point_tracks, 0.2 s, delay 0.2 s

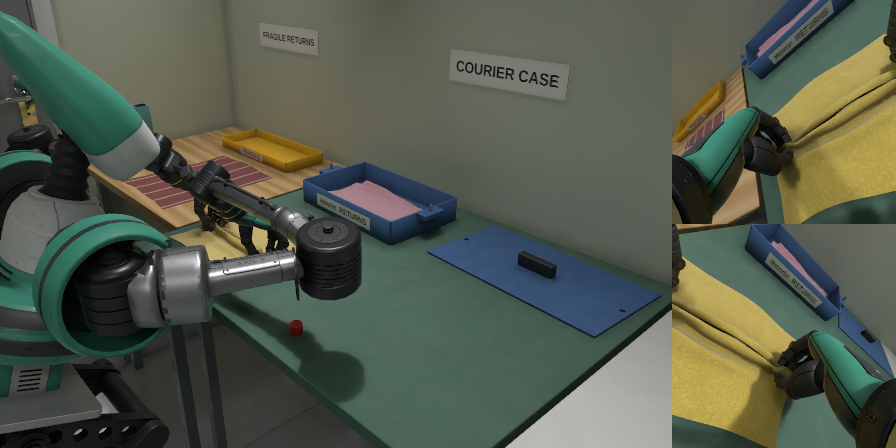R -150 68 1246, 3 90 42, 79 -28 55, 9, tips 15 39 123, 21 62 125, 4 63 125, -12 59 122, -28 60 109. L -278 3 1394, 3 91 42, -78 29 -56, 8, tips 16 -39 123, 21 -62 125, 4 -62 125, -12 -58 122, -27 -60 110. Base. Camera 601, -2 -91 -42
0: (256.7, 202.1, 1.195)
1: (255.4, 258.4, 1.238)
2: (267.4, 254.0, 1.254)
3: (0.015, 0.039, 0.123)
4: (0.021, 0.062, 0.125)
5: (0.004, 0.063, 0.125)
6: (-0.012, 0.059, 0.122)
7: (-0.028, 0.060, 0.109)
10: (206.9, 174.8, 1.343)
11: (207.7, 225.9, 1.386)
12: (218.7, 222.3, 1.402)
13: (0.016, -0.039, 0.123)
14: (0.021, -0.062, 0.125)
15: (0.004, -0.062, 0.125)
16: (-0.012, -0.058, 0.122)
17: (-0.027, -0.060, 0.110)
base: (0.000, 0.000, 0.000)

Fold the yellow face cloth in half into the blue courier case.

0: (254.0, 172.1, 1.171)
1: (254.6, 229.9, 1.217)
2: (263.1, 227.0, 1.228)
3: (0.016, 0.043, 0.122)
4: (0.021, 0.057, 0.123)
5: (0.004, 0.061, 0.124)
6: (-0.012, 0.059, 0.121)
10: (203.8, 148.3, 1.315)
11: (206.4, 200.8, 1.361)
12: (214.3, 198.5, 1.372)
13: (0.016, -0.044, 0.121)
14: (0.021, -0.058, 0.123)
15: (0.004, -0.060, 0.124)
16: (-0.012, -0.057, 0.122)
